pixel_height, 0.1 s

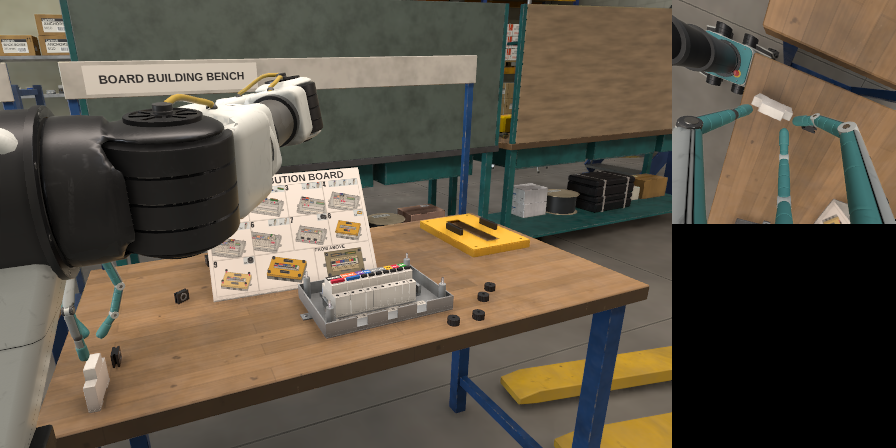R -416 392 664, 1 100 0, -20 0 98, 46, tips 0 -61 200, 19 11 199, -5 3 200. Base. Camera 497, -1 30 95, 100 3 0

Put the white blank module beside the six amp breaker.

R094332105500500500512t500489500i500499500m486508500 B500500500
